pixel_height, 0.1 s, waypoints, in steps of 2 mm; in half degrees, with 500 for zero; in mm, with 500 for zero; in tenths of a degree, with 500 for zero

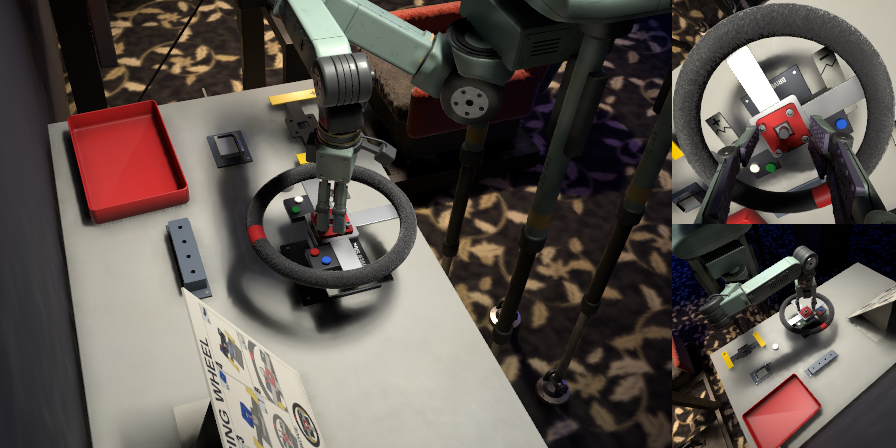R 31 846 867, 0 100 0, -19 0 -98, 59. Base. Camera 1844, 3 71 70, 100 -4 0

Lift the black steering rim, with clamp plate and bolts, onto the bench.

R333208497500527500540 B500500500
